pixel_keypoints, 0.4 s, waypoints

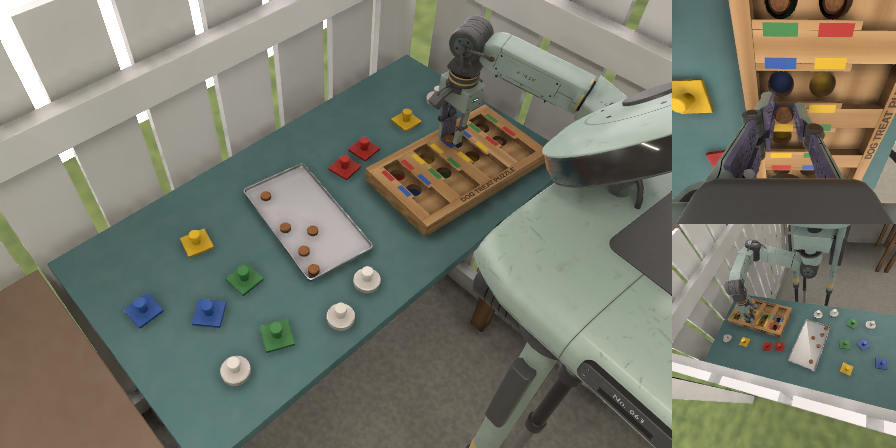R 267 -210 1358, 0 63 78, 59 63 -51, 23. Base. Camera 996, 0 -63 -78

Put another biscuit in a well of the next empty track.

R630298517616354515627366518 B500500500
